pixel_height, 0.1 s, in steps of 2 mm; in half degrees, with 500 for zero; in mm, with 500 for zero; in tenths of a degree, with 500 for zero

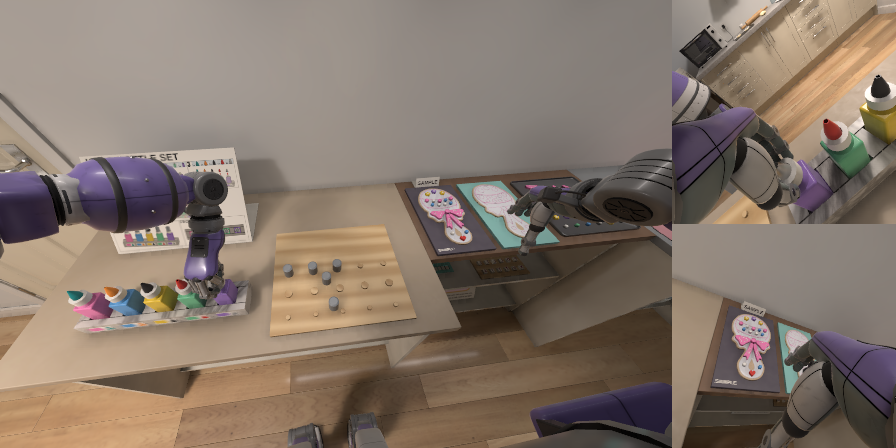R 394 367 312, 0 100 0, 34 0 94, 96, tips 15 -12 123, 21 106 124, 4 106 125, -13 107 122. L -284 486 249, 1 100 0, 4 0 100, 27, tips 15 -25 124, 24 -67 125, 6 -67 125, -10 -44 55. Base. Camera 1429, 0 75 66, 100 0 0

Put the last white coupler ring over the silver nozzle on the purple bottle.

R518227531t500500500 L215281471500485501501t500501500i500498500m500498500r500500500
